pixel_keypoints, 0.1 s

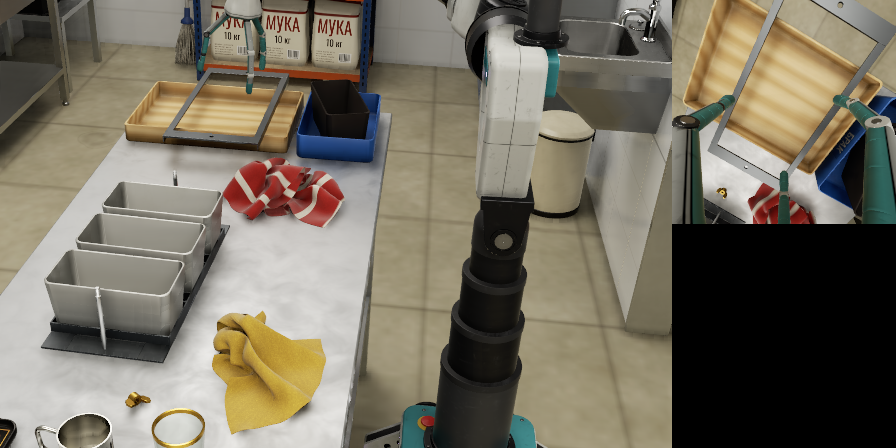R -235 -358 2103, -14 85 51, 98 18 -3, 165, tips 0 -89 200, 77 45 200, -77 44 200. Base. Camera 926, 3 -86 -51

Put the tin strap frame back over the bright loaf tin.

R406228520368290520440306519t500500500i500500500m500500500 B500500500
